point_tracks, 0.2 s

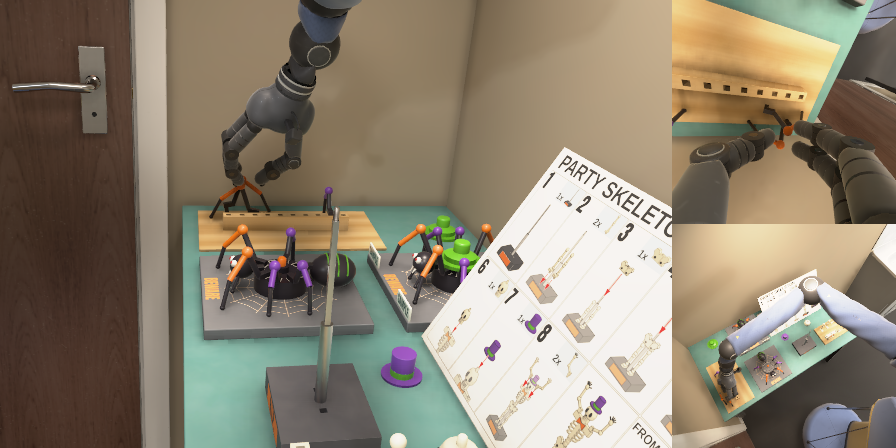R -146 -89 1204, -43 69 58, -87 -17 -46, 22, tips 0 -23 176, 15 22 178, -15 22 178. Base. Camera 1276, 8 -92 -37
0: (276.9, 117.0, 1.135)
1: (261.2, 173.8, 1.214)
2: (238.5, 168.9, 1.195)
3: (0.000, -0.023, 0.176)
4: (0.015, 0.022, 0.178)
5: (-0.015, 0.022, 0.178)
base: (0.000, 0.000, 0.000)

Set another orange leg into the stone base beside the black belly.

0: (276.2, 118.4, 1.136)
1: (260.5, 175.0, 1.215)
2: (237.8, 170.2, 1.196)
3: (0.000, -0.022, 0.177)
